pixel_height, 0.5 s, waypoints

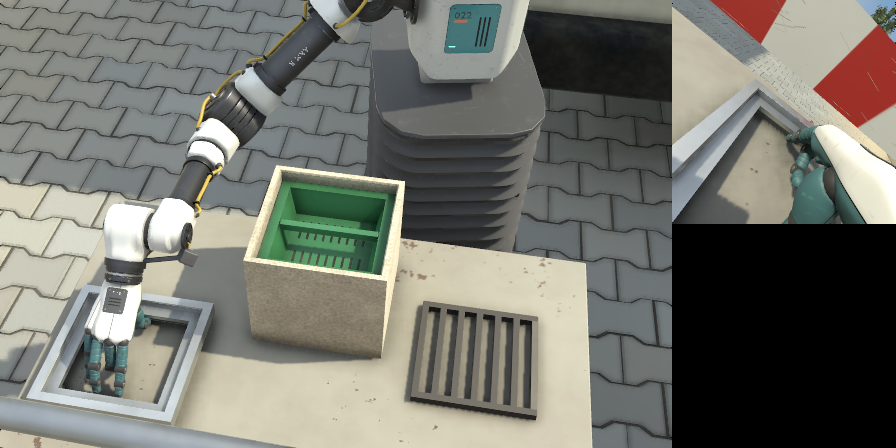R -334 1138 788, -3 99 -14, -17 -14 -97, 96, tips 15 -35 108, 22 113 121, 5 46 98, -13 114 119, -28 100 105. Base. Camera 1145, 0 72 70, 100 0 0

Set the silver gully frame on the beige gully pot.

R129364000510500498500t500498499i500503499m500490480r501501499l500500500 B500500500
